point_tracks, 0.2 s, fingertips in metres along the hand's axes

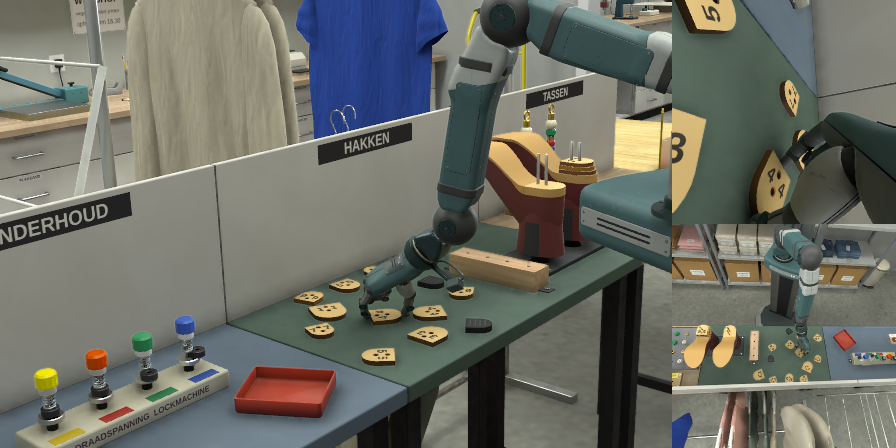R 90 161 1686, 0 70 71, -100 6 -6, 36, tips 16 10 125, 15 79 126, 6 43 69. Base. Camera 1440, -4 -96 -28
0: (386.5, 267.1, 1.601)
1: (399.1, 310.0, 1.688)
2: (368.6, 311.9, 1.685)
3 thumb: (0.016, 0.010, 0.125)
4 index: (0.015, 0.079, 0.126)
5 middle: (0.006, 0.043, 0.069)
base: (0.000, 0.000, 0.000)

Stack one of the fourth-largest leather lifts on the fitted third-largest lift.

0: (386.4, 266.0, 1.601)
1: (398.5, 309.1, 1.687)
2: (368.9, 310.9, 1.684)
3 thumb: (0.017, 0.010, 0.125)
4 index: (0.015, 0.078, 0.126)
5 middle: (0.006, 0.043, 0.068)
